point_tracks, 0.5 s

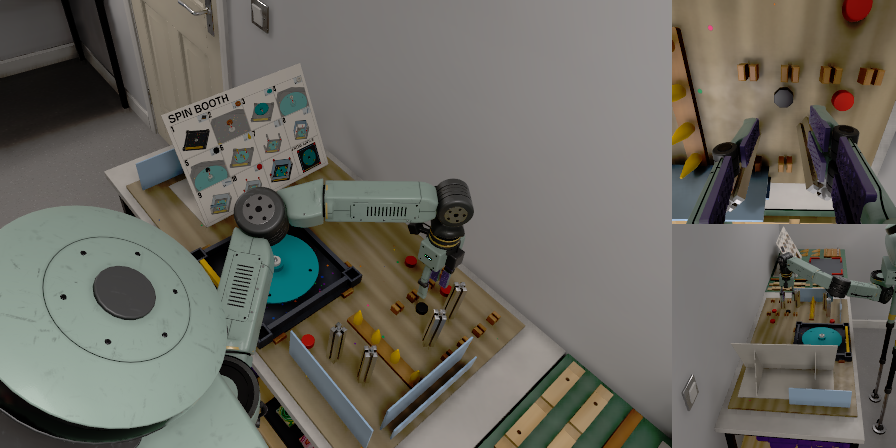R 213 134 1131, -4 71 70, 74 -46 50, 48. Base. Camera 1023, 9 -67 -74
0: (440.3, 246.6, 1.047)
1: (420.7, 291.0, 1.114)
2: (440.1, 275.4, 1.148)
base: (0.000, 0.000, 0.000)

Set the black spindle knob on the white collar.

0: (433.0, 265.5, 1.094)
1: (414.6, 307.0, 1.162)
2: (433.5, 291.6, 1.195)
